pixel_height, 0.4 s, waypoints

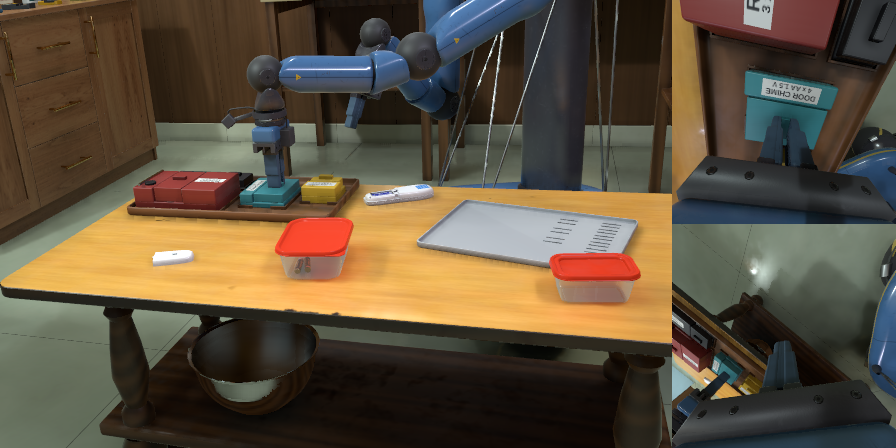R 11 411 1757, -32 91 -27, 81 41 42, 0. L -156 456 1470, 0 100 0, 29 0 96, 11. Base. Camera 505, -2 36 93, 100 6 0

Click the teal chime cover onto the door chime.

R350122095 L275179049500500500515 B500500500
